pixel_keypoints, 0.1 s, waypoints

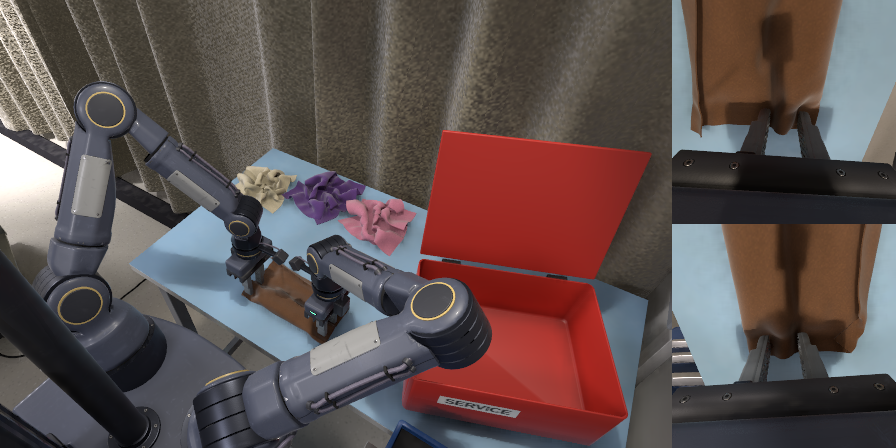R -19 226 968, -3 74 68, 54 -56 63, 30. L -200 147 1045, -3 73 68, -54 56 -63, 30. Base. Camera 868, 0 -70 -72

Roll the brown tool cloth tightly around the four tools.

R491600502484661503496638503 L413539501411599501425578501 B500500500
